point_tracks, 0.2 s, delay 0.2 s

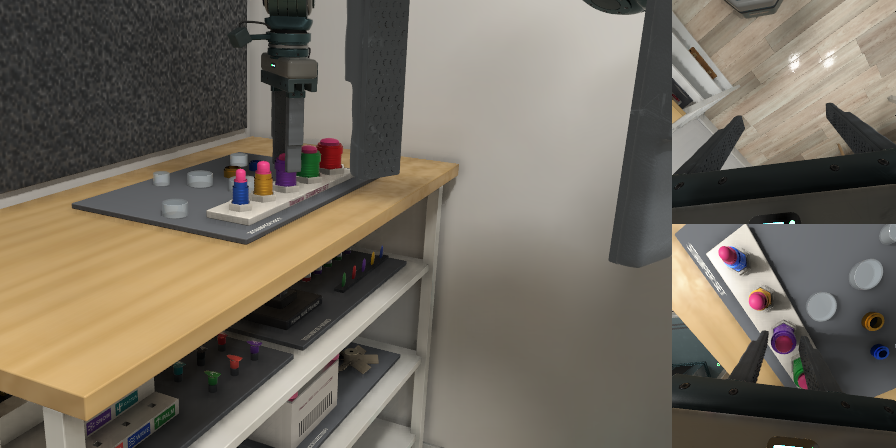R -80 -102 1218, -4 95 30, -41 -29 87, 48. L 62 -17 308, -3 95 30, 62 26 -74, 128. Base. Camera 341, 3 -95 -30
0: (286.7, 84.6, 1.182)
1: (293.1, 164.2, 1.188)
2: (278.2, 155.1, 1.248)
10: (517.6, -141.8, 0.271)
11: (656.4, 228.9, 0.253)
12: (369.0, 148.4, 0.363)
base: (0.000, 0.000, 0.000)

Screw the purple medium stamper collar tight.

0: (286.4, 84.3, 1.181)
1: (295.9, 162.2, 1.199)
2: (275.4, 156.5, 1.235)
10: (518.2, -141.5, 0.271)
11: (656.5, 229.9, 0.252)
12: (368.9, 148.7, 0.362)
